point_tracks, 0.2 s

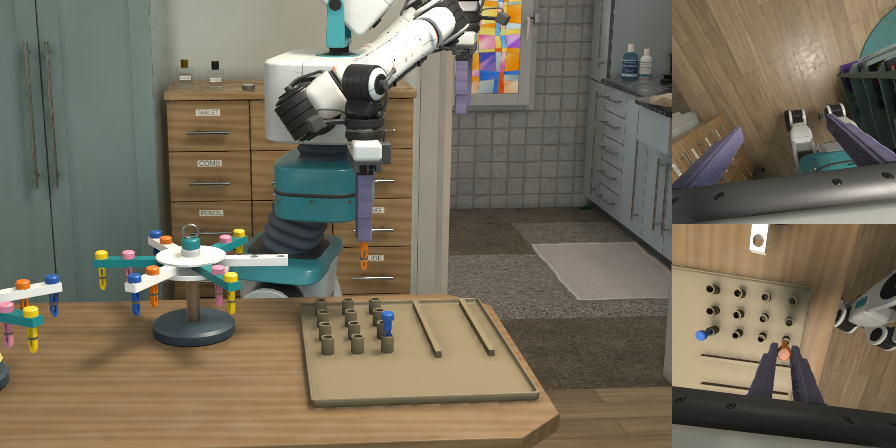R 48 15 1768, 0 97 24, -7 -24 97, 19. L 290 -272 2325, 0 97 25, -20 25 -95, 128. Base. Camera 620, 0 -97 -25
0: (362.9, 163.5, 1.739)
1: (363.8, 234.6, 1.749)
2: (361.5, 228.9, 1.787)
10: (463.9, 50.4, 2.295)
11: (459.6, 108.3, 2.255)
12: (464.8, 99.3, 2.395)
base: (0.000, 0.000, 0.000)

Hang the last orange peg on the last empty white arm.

0: (339.2, 144.4, 1.716)
1: (339.7, 215.2, 1.736)
2: (338.8, 212.4, 1.755)
10: (463.8, 50.3, 2.294)
11: (459.5, 108.2, 2.254)
12: (464.7, 99.2, 2.395)
